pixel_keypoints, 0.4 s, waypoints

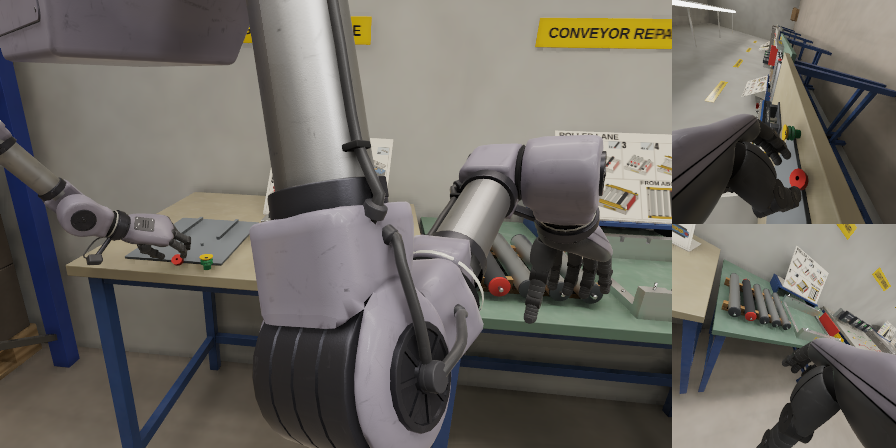R 294 104 561, -2 94 34, 71 -22 67, 96, tips 15 -12 123, 26 105 124, 5 106 125, -16 106 122, -40 102 103. L -400 72 981, 6 48 87, -98 17 -3, 37, tips 15 -21 124, 23 -73 126, 5 -74 125, -11 -40 66, -27 -38 59. Base. Camera 444, 2 -94 -33

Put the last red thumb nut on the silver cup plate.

R727488500t500500500i500500500m500500500r500500500l500500500 L319518528331553526351548525t500496500i499506499m500504500r500500500l500500499 B500500500
